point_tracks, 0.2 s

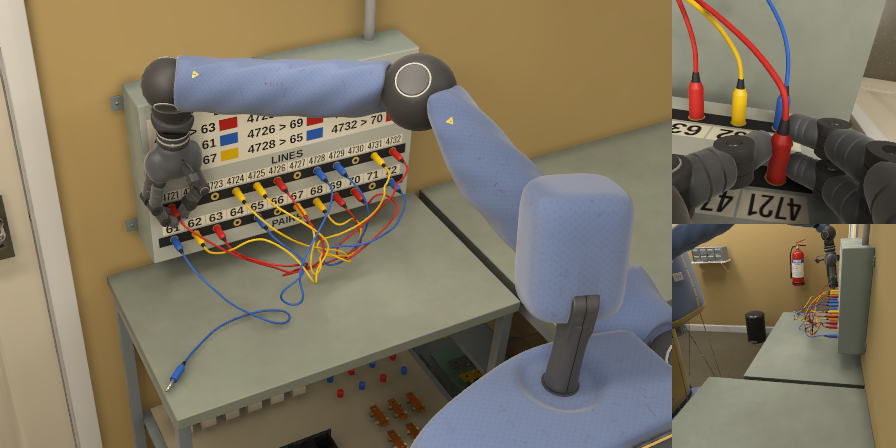R -315 -22 1851, -10 73 68, -85 30 -44, 6, tips 0 -18 175, 15 9 178, -15 11 177. Base. Camera 1312, 3 -80 -60
0: (172.8, 164.6, 1.769)
1: (180.0, 209.7, 1.857)
2: (167.8, 213.6, 1.845)
3: (0.000, -0.018, 0.175)
4: (0.015, 0.009, 0.178)
5: (-0.015, 0.011, 0.177)
base: (0.000, 0.000, 0.000)

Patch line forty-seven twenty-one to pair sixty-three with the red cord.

0: (172.9, 163.7, 1.769)
1: (178.6, 209.0, 1.856)
2: (169.2, 212.0, 1.847)
3: (0.000, -0.019, 0.175)
4: (0.015, 0.008, 0.178)
5: (-0.015, 0.010, 0.177)
